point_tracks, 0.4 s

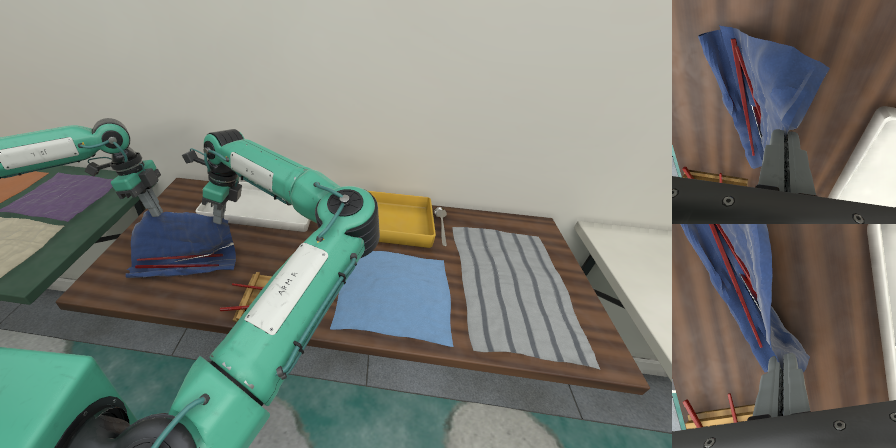R -303 -16 904, -27 75 60, 15 -59 79, 2. L -473 -35 917, 20 80 56, 15 -59 79, 2. Base. Camera 698, 4 -78 -62
0: (221.5, 178.6, 0.831)
1: (216.1, 219.2, 0.895)
2: (219.6, 214.4, 0.912)
10: (130.8, 169.1, 0.850)
11: (157.3, 207.5, 0.926)
12: (152.6, 212.1, 0.909)
base: (0.000, 0.000, 0.000)

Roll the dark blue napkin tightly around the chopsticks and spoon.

0: (227.1, 176.7, 0.867)
1: (221.3, 216.4, 0.928)
2: (224.8, 211.6, 0.947)
10: (140.1, 168.8, 0.885)
11: (164.8, 206.0, 0.960)
12: (160.1, 210.7, 0.941)
